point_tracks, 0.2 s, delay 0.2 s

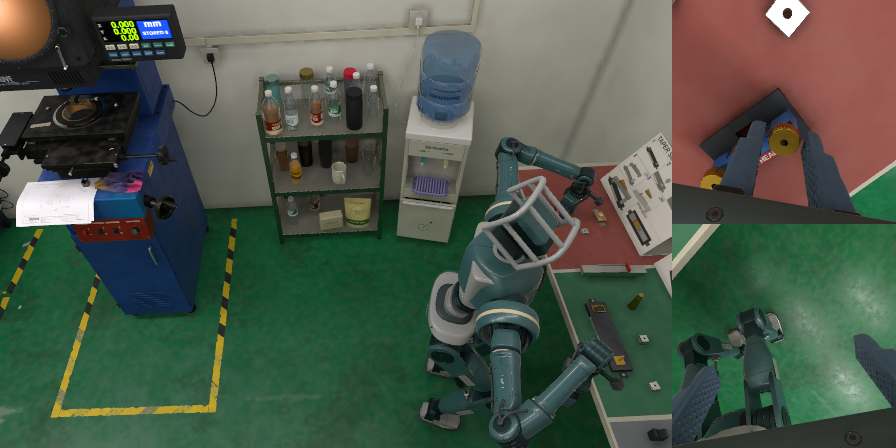R 675 462 1462, 3 63 78, -45 70 -55, 110. L 950 -46 2080, 3 63 77, -84 43 -32, 31. Base. Camera 1654, -3 -64 -77
0: (583.7, 366.4, 1.369)
1: (573.4, 364.2, 1.498)
2: (564.8, 403.8, 1.426)
10: (576.9, 191.9, 1.987)
11: (562.5, 214.5, 2.071)
12: (571.2, 209.2, 2.088)
base: (0.000, 0.000, 0.000)

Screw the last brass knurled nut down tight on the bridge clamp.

0: (583.8, 366.3, 1.369)
1: (573.4, 364.1, 1.498)
2: (564.9, 403.8, 1.426)
10: (576.4, 192.8, 1.990)
11: (563.3, 213.0, 2.082)
12: (569.7, 212.1, 2.084)
